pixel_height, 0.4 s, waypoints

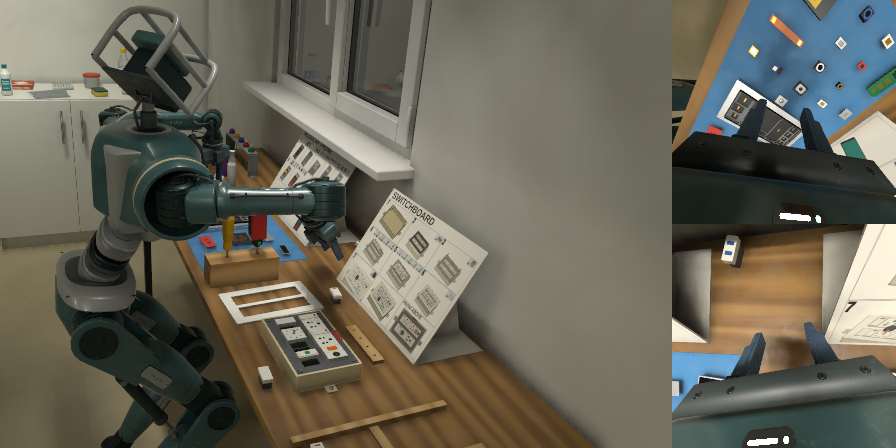R 54 749 1600, 41 85 33, 60 2 -80, 56. L -353 697 1955, 0 100 0, 65 0 76, 48. Base. Camera 814, 3 38 92, 100 -9 0

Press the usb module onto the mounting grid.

R360233063509482486503 L211181117500500500500 B500500500
